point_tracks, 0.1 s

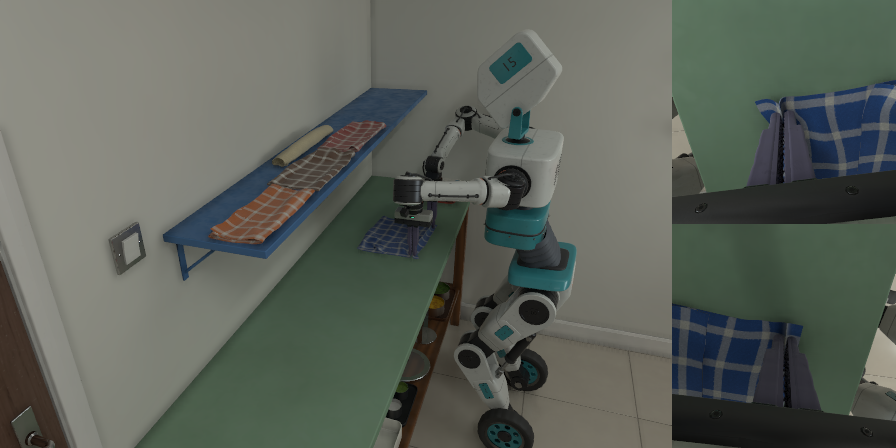R 386 3 2183, 4 89 45, 93 13 -34, 3. L 283 101 1993, 4 90 44, -93 -12 35, 3. Base. Camera 999, -4 -90 -44
0: (431.7, 196.5, 2.129)
1: (427.7, 223.3, 2.187)
2: (433.4, 224.0, 2.179)
10: (412.5, 221.2, 1.940)
11: (408.8, 250.0, 1.997)
12: (415.0, 250.9, 1.989)
base: (0.000, 0.000, 0.000)

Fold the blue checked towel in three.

0: (430.9, 195.4, 2.129)
1: (426.4, 222.2, 2.187)
2: (432.7, 223.1, 2.178)
10: (411.2, 220.8, 1.939)
11: (406.9, 249.4, 1.997)
12: (413.7, 250.5, 1.988)
